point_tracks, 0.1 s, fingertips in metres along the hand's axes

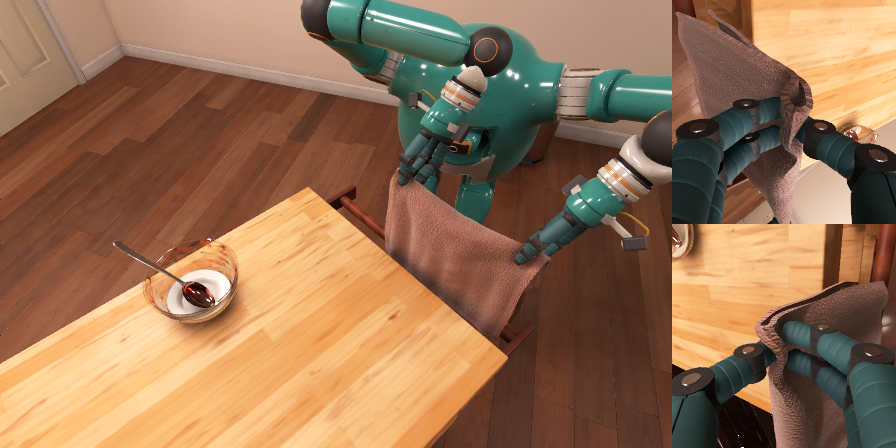R 129 -82 737, -44 78 45, 64 -7 77, 0, tips 0 -10 144, 12 7 145, -12 8 145. L 289 49 625, -55 65 52, -64 8 -77, 0, tips 0 11 144, 12 -6 145, -12 -6 145. Camera 1593, -2 -66 -75
0: (444.7, 117.6, 0.684)
1: (404.1, 177.3, 0.729)
2: (409.7, 177.4, 0.745)
3 thumb: (0.000, -0.010, 0.144)
4 index: (0.012, 0.007, 0.145)
5 middle: (-0.012, 0.008, 0.145)
10: (594.6, 201.2, 0.563)
11: (523.3, 255.9, 0.618)
12: (527.1, 254.1, 0.633)
13 thumb: (0.000, 0.011, 0.144)
14 index: (0.012, -0.006, 0.145)
15 middle: (-0.012, -0.006, 0.145)

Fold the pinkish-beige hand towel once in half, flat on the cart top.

0: (445.0, 104.9, 0.662)
1: (399.4, 166.2, 0.691)
2: (404.3, 168.0, 0.707)
3 thumb: (0.000, 0.003, 0.138)
4 index: (0.012, -0.001, 0.141)
5 middle: (-0.012, 0.000, 0.142)
10: (603.7, 185.8, 0.543)
11: (528.3, 244.9, 0.582)
12: (530.6, 244.8, 0.599)
13 thumb: (0.000, -0.002, 0.138)
14 index: (0.012, 0.003, 0.141)
15 middle: (-0.012, 0.003, 0.141)
